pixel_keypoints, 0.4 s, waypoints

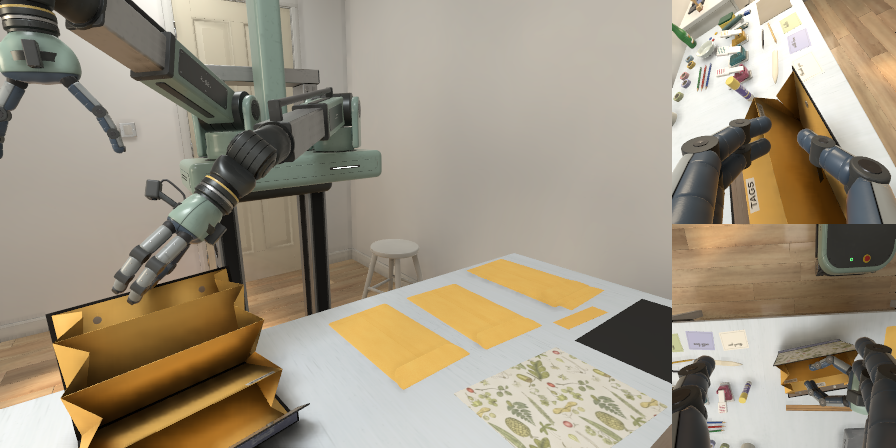R -405 -115 513, 4 97 26, 88 -16 46, 126, tips 0 -75 146, 12 74 147, -12 74 147. L -266 85 466, -56 78 -29, -23 19 95, 24, tips 0 21 146, 12 -20 147, -12 -20 147. Camera 1129, -4 -97 -26

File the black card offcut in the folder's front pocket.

R204250500 L373434485321539517305528447t500517500i500482500m500482500
